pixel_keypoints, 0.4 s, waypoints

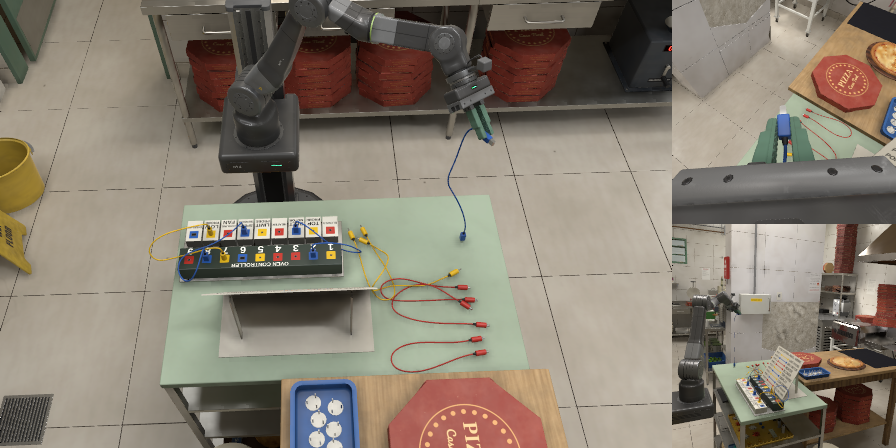R 349 -215 1424, 42 90 14, -77 43 -47, 14. Base. Camera 1536, -1 -58 -81

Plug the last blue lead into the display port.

R626296513647364513642369518 B500500500
